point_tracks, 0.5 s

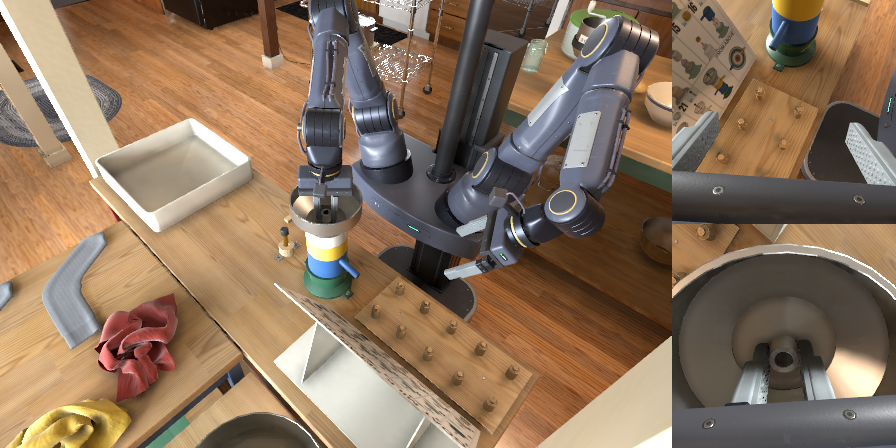R -22 -24 914, 0 69 72, -100 1 0, 24. L 245 54 809, -62 33 72, 39 -67 64, 110. Base. Camera 1670, 0 -69 -72
0: (324.2, 170.5, 0.827)
1: (335.0, 212.2, 0.914)
2: (315.7, 212.4, 0.914)
10: (513.3, 231.4, 0.723)
11: (463.3, 228.2, 0.851)
12: (450.7, 274.4, 0.768)
base: (0.000, 0.000, 0.000)

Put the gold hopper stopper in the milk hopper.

0: (323.7, 168.7, 0.826)
1: (337.2, 210.6, 0.912)
2: (312.5, 210.8, 0.912)
